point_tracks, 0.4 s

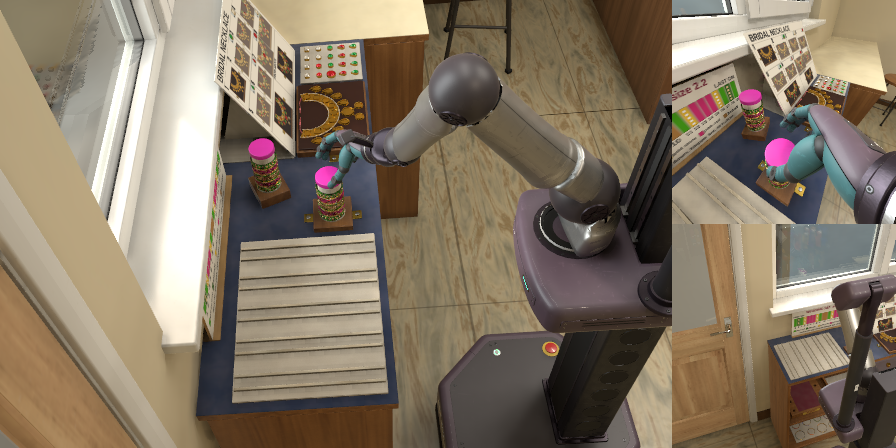R -18 -120 1545, -51 59 62, -25 -80 55, 66, tips 15 6 125, 23 87 125, 6 87 126, -10 41 66, -21 39 60. Base. Camera 1297, -6 -62 -78
0: (356.5, 129.9, 1.470)
1: (331.6, 182.7, 1.521)
2: (322.0, 152.5, 1.569)
3: (0.015, 0.006, 0.125)
4: (0.023, 0.087, 0.125)
5: (0.006, 0.087, 0.126)
6: (-0.010, 0.041, 0.066)
7: (-0.021, 0.039, 0.060)
base: (0.000, 0.000, 0.000)

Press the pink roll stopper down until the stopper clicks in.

0: (352.8, 116.0, 1.492)
1: (328.3, 168.6, 1.543)
2: (319.0, 139.2, 1.590)
